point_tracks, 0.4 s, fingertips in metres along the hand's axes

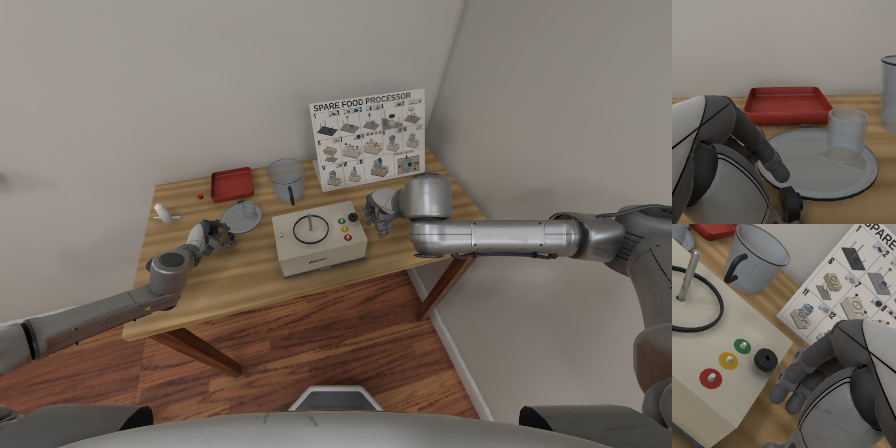R 105 7 674, 0 62 78, -39 -72 57, 33, tips 15 26 134, 25 75 136, 7 75 136, -11 44 71. L -339 36 815, 43 11 89, 48 81 -33, 22, tips 14 -24 134, 16 -77 135, 7 -47 80, -11 -43 71. Base. Head 0 52. Camera 686, 0 -62 -79
0: (381.6, 193.0, 0.579)
1: (380.0, 233.1, 0.658)
2: (370.5, 218.4, 0.689)
3 thumb: (0.015, 0.026, 0.134)
4 index: (0.025, 0.075, 0.136)
5 middle: (0.007, 0.075, 0.136)
6 ring: (-0.011, 0.044, 0.071)
10: (193.0, 231.5, 0.708)
11: (230.4, 240.0, 0.809)
12: (225.9, 229.1, 0.822)
13 thumb: (0.014, -0.024, 0.134)
14 index: (0.016, -0.077, 0.135)
15 middle: (0.007, -0.047, 0.080)
16 ring: (-0.011, -0.043, 0.071)
base: (0.000, 0.000, 0.000)
head: (0.001, 0.901)

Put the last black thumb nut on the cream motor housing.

0: (381.3, 192.9, 0.580)
1: (379.8, 233.0, 0.659)
2: (370.3, 218.3, 0.689)
6 ring: (-0.011, 0.044, 0.070)
10: (194.5, 232.6, 0.707)
11: (230.7, 238.8, 0.812)
12: (226.0, 230.1, 0.822)
13 thumb: (0.015, -0.030, 0.134)
14 index: (0.016, -0.074, 0.135)
15 middle: (0.007, -0.047, 0.081)
16 ring: (-0.011, -0.043, 0.072)
